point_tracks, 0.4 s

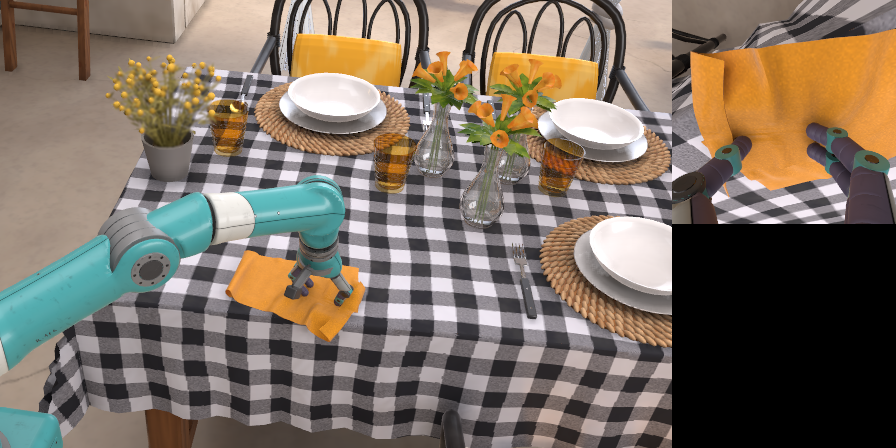R -26 113 1278, 0 62 79, -89 -37 29, 44, tips 0 -34 122, 10 24 123, -10 25 123. Camera 1628, 7 -80 -59
0: (318.1, 248.6, 1.183)
1: (336.4, 298.7, 1.269)
2: (302.5, 283.6, 1.287)
3: (0.000, -0.034, 0.122)
4: (0.010, 0.024, 0.123)
5: (-0.010, 0.025, 0.123)

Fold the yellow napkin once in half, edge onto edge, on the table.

0: (320.7, 249.7, 1.181)
1: (344.3, 302.2, 1.263)
2: (301.6, 283.6, 1.287)
3: (0.000, -0.042, 0.122)
4: (0.010, 0.036, 0.123)
5: (-0.010, 0.034, 0.123)
